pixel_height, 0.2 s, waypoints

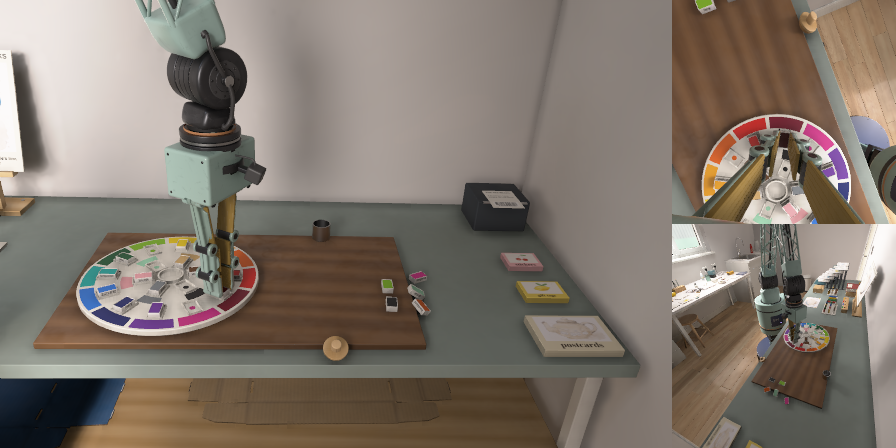R -174 510 796, 0 100 -1, -46 -1 -89, 18. Base. Camera 566, 2 45 89, 100 -5 0

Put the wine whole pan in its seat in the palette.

R218279053500500500494 B500500500
